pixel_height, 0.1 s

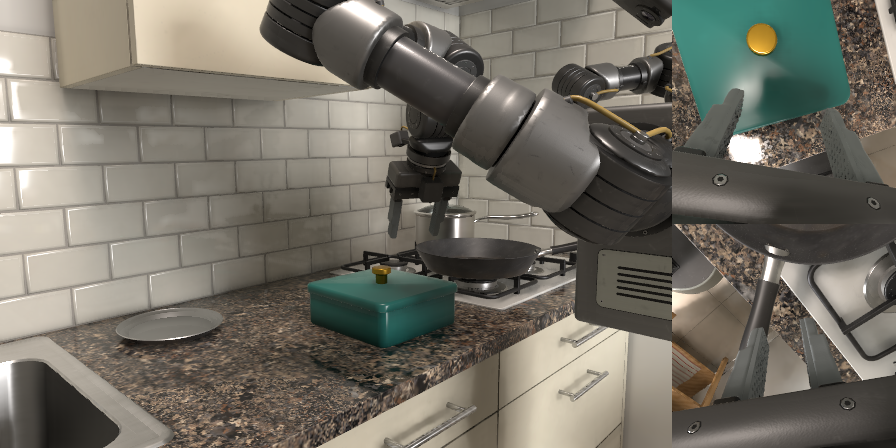R 505 148 1218, 0 100 0, -31 0 95, 28. L 132 134 923, -10 90 41, 97 0 24, 65. Camera 324, 0 13 99, 100 2 0

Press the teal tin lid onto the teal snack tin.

R558212176 L416226194499500499500
